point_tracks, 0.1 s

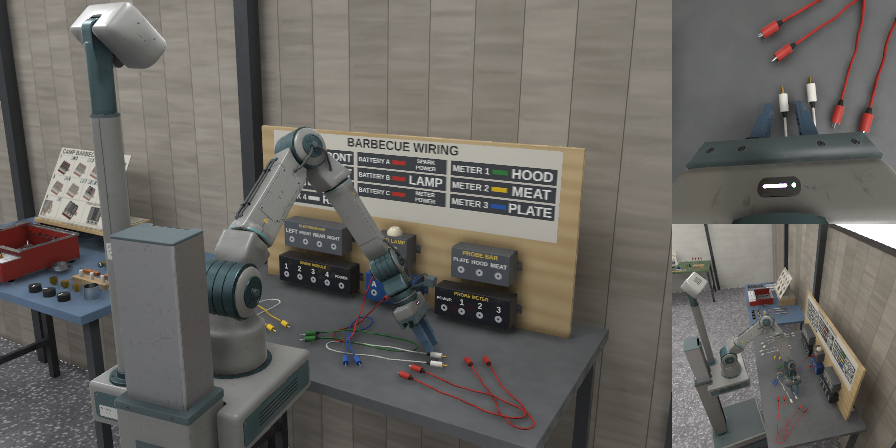R 233 296 1682, 49 87 4, -38 25 -89, 32. Camera 773, -2 -96 -27
0: (405.9, 300.6, 1.678)
1: (432.2, 338.6, 1.705)
2: (426.8, 347.1, 1.659)

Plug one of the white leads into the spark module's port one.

0: (409.5, 307.1, 1.679)
1: (435.7, 344.9, 1.706)
2: (430.4, 353.6, 1.660)
